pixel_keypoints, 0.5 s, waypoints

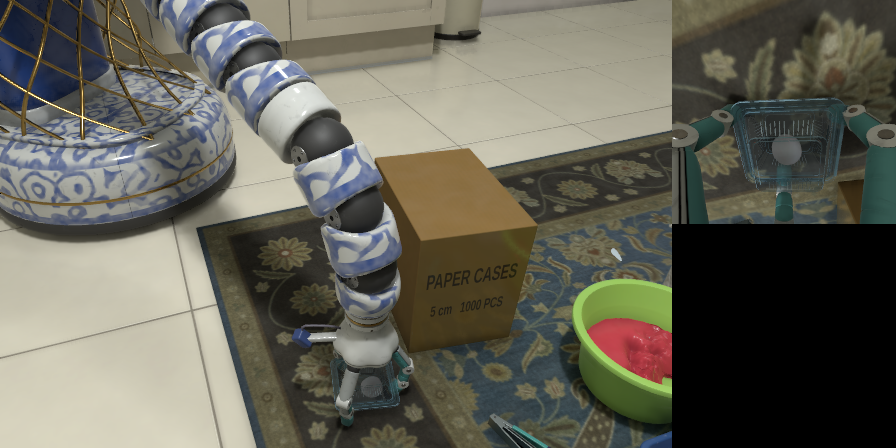R 43 250 812, 1 82 58, 46 -51 73, 90, tips 0 -57 146, 50 29 146, -39 23 146. Camera 693, 0 -82 -58

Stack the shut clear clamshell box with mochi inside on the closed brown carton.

R529643483513764491540695479t500504500i496495501m502498500
